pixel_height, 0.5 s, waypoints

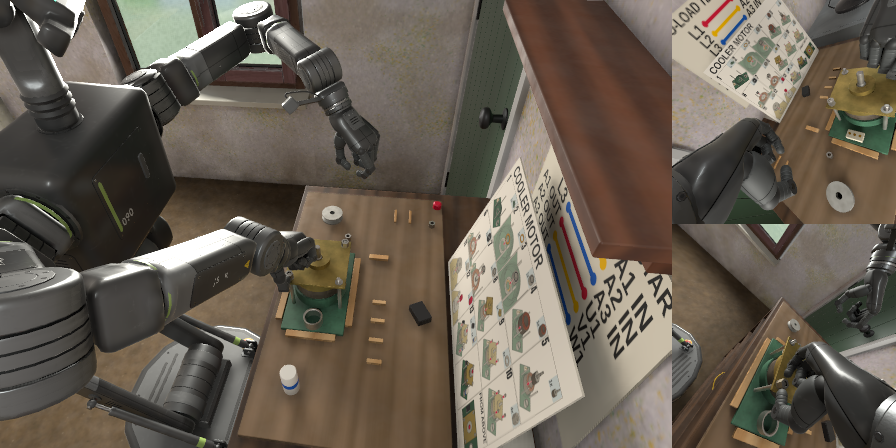R -105 641 508, 12 99 -3, 20 1 98, 9, tips 17 30 107, 18 65 108, 6 44 74, -10 40 66, -21 39 59. L 21 580 740, 0 100 0, -73 0 69, 9, tips 17 -30 106, 18 -64 108, 6 -43 74, -10 -40 66, -22 -39 60. Base. Camera 744, -2 70 71, 100 3 0

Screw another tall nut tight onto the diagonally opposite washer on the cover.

R290275103501413501501t500500500i501500501m500500500r500500500l501500499 L353172164500500500501t500500500i500499501m500500499r500500500l501500500 B500500500
